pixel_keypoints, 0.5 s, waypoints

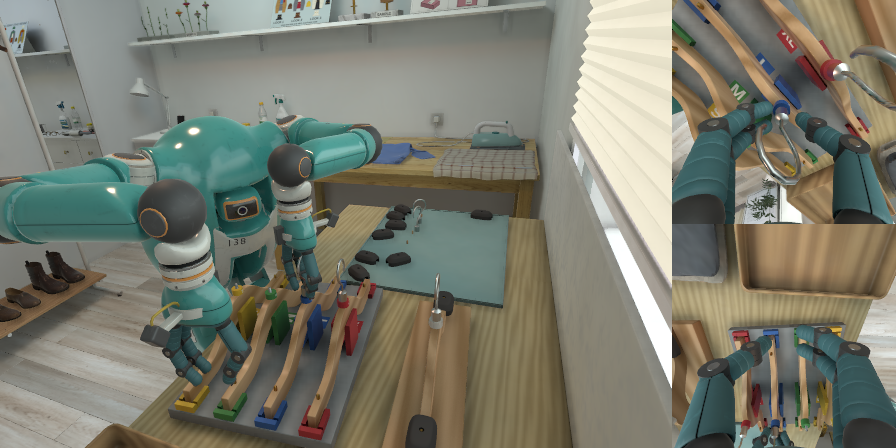R -165 199 549, 7 91 41, -96 -5 28, 27, tips 0 -22 146, 12 21 147, -12 22 147. L -59 117 768, 8 91 40, 49 31 -81, 25, tips 0 21 145, 12 -20 146, -12 -21 146. Base. Camera 563, -7 -91 -40

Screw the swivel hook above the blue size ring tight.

R359607500394722499362714501t500500500i500500500m500500500 L452460514470559476455544510t500513500i500486500m500486500 B500500500
